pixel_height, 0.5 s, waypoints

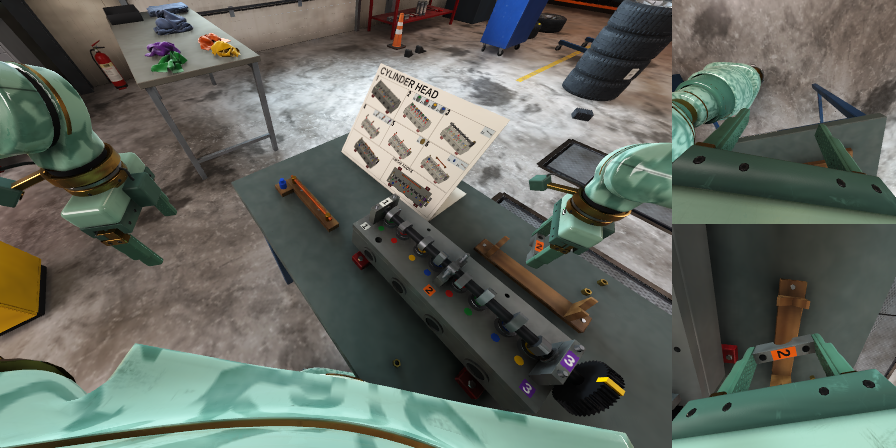R 435 419 246, 1 100 0, 56 -1 83, 75. L -298 314 214, 0 100 0, -19 0 98, 92. Base. Camera 530, 0 80 59, 100 0 0

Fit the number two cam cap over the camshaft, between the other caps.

R481248192500534500490 L159232216 B500500500
